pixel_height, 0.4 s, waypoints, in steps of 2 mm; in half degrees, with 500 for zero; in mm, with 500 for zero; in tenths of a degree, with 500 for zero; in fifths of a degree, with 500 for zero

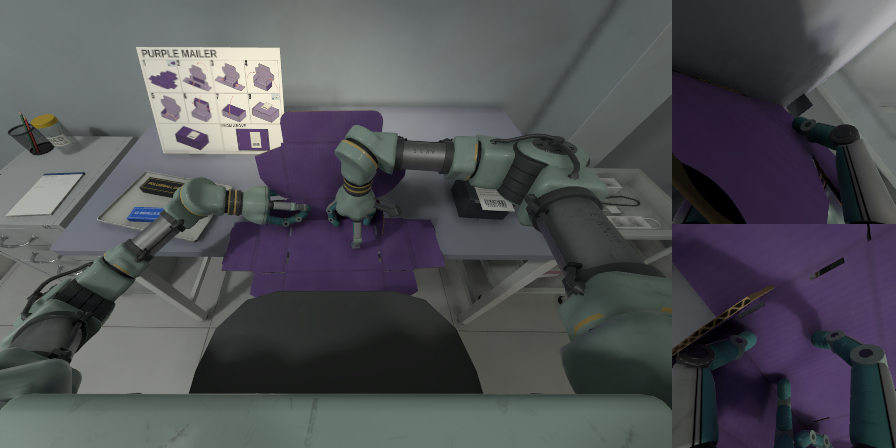R 43 520 374, -1 100 0, -83 -1 -56, 73, tips 0 -44 146, 38 21 146, -40 23 146. L -82 487 412, 91 37 20, -14 -17 97, 10, tips 0 20 147, 7 -5 145, -10 -2 146. Base. Head 0 53. Camera 1287, 0 80 60, 100 0 0

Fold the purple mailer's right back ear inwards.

R352231378500500499505t500499501i502508503m501501501 L270201413477511498577t500542497i538479502m465476500 B500500500
